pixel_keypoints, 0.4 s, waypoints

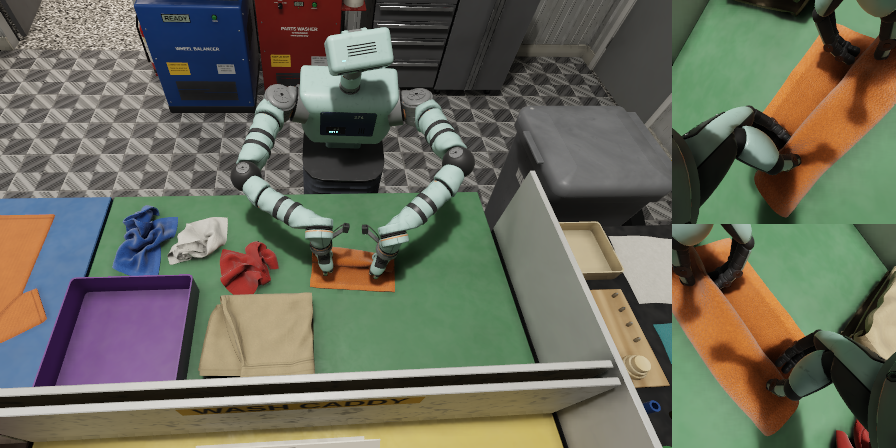R -27 117 1284, -1 4 100, 9 100 -4, 20, tips 13 23 104, 18 55 105, 3 55 105. L 122 127 1287, -1 4 100, 22 -97 4, 17, tips 13 -25 105, 17 -54 105, 4 -54 105. Base. Camera 1953, 5 -58 -81

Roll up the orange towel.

R491547501490543502491566495t500496500i500504500m500504500 L542553500538550502536571495t500505500i500495500m500495500 B500500500
